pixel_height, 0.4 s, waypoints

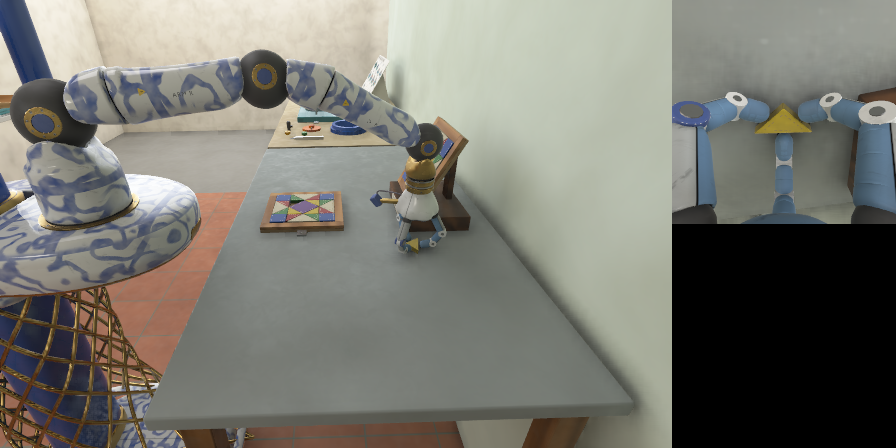R 173 466 726, 0 100 4, 65 -3 76, 31, tips 0 -24 133, 20 11 133, -20 12 132. Base. Camera 470, -1 49 87, 100 1 0

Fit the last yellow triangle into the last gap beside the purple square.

R412245004501501500490t500505500i495498500m504497500 B500500500
